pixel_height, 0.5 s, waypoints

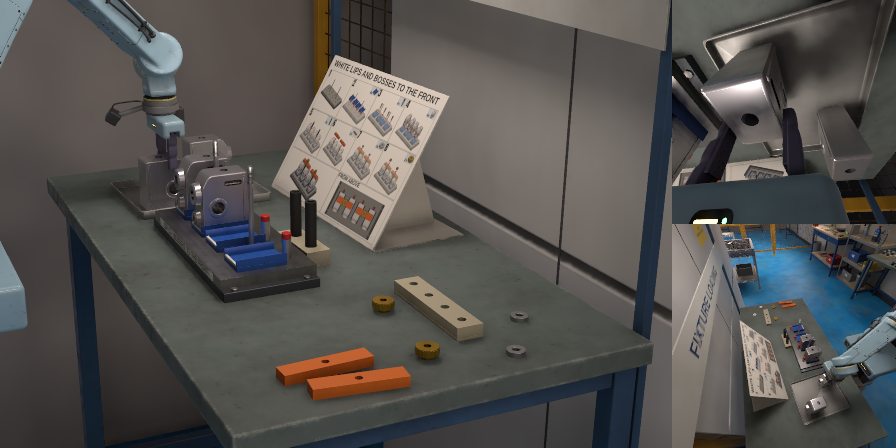R -336 609 2110, 0 100 0, -46 0 89, 51. Base. Camera 707, 0 33 94, 100 0 0

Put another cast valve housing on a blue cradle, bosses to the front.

R165122171500518500490 B500500500
